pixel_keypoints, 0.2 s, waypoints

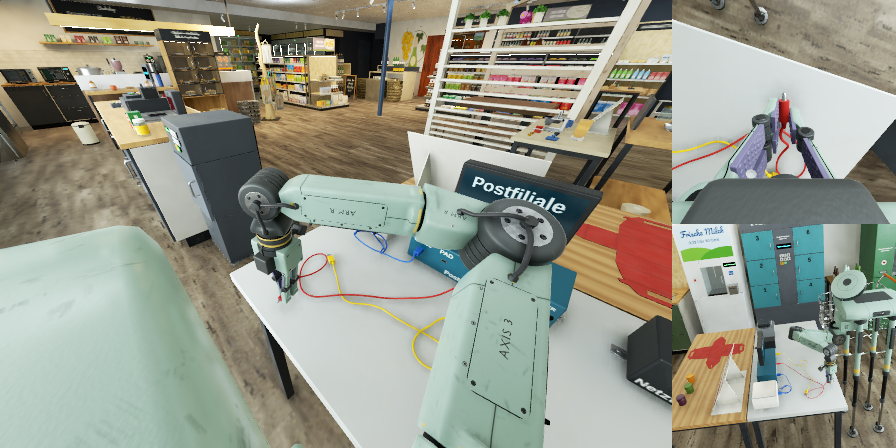R -115 149 525, 0 81 58, -87 -29 40, 12. Base. Camera 476, 0 -82 -58

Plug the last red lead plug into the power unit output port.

R458526424468593439460589425 B500500500
